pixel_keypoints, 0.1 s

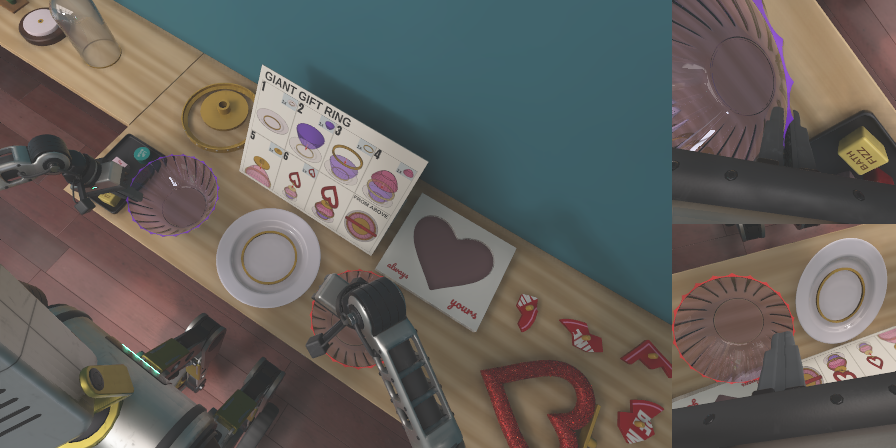R -5 149 703, -28 20 94, -79 -60 -11, 0. L -484 -66 929, 33 32 89, -94 14 30, 4. Base. Camera 1741, 6 -35 -93

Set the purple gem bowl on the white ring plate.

R518619500501625500492615500 L255423491296457491302454494
